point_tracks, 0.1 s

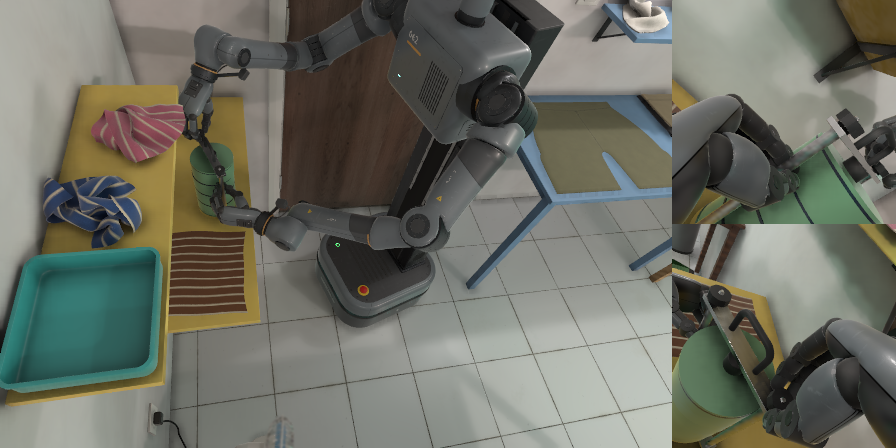R -355 -239 1071, -16 59 79, -44 67 -59, 18, tips 17 27 124, 25 62 125, 6 62 125, -13 40 66. L -300 -96 1086, -47 -77 43, 87 -33 37, 0, tips 17 -41 123, 24 -53 124, 6 -51 123, -13 -55 120. Base. Camera 1026, 14 -56 -82
0: (193.4, 92.5, 0.976)
1: (203.3, 127.4, 1.082)
2: (193.9, 135.3, 1.059)
3: (0.017, 0.027, 0.124)
4: (0.025, 0.062, 0.125)
5: (0.006, 0.062, 0.125)
6: (-0.013, 0.040, 0.066)
10: (238.0, 221.7, 1.034)
11: (225.0, 185.6, 1.090)
12: (217.6, 187.8, 1.082)
13: (0.017, -0.041, 0.123)
14: (0.024, -0.053, 0.124)
15: (0.006, -0.051, 0.123)
16: (-0.013, -0.055, 0.120)
base: (0.000, 0.000, 0.000)

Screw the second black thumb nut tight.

0: (194.0, 92.6, 0.975)
1: (202.1, 129.2, 1.077)
2: (195.6, 133.3, 1.064)
3: (0.018, 0.043, 0.119)
4: (0.024, 0.054, 0.122)
5: (0.006, 0.054, 0.121)
6: (-0.013, 0.040, 0.064)
10: (238.3, 221.7, 1.033)
11: (225.2, 185.6, 1.089)
12: (217.9, 187.8, 1.081)
13: (0.022, -0.064, 0.113)
14: (0.022, -0.034, 0.115)
15: (0.006, -0.053, 0.125)
16: (-0.013, -0.051, 0.118)
